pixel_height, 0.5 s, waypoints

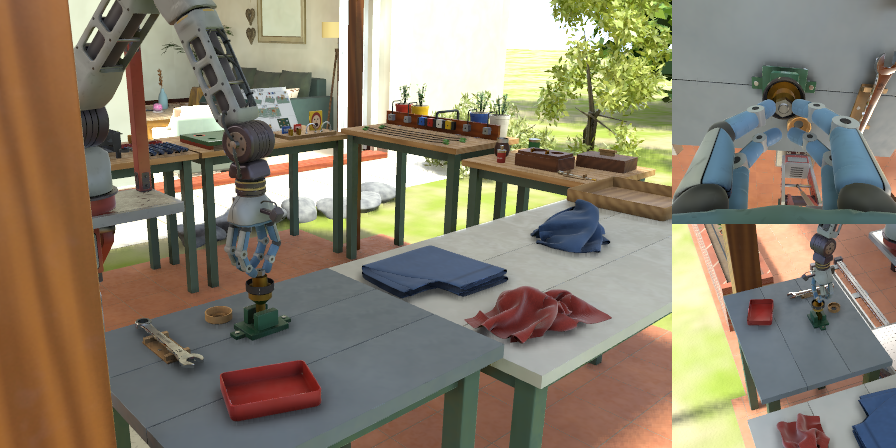R -163 456 1224, 1 100 0, -70 0 -72, 16, tips 19 -16 147, 18 16 147, -18 11 146, -18 -11 146. Camera 590, 0 29 96, 100 0 0

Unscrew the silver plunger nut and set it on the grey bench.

R250268134499369500484t500513495i500481492m500487494r500513494
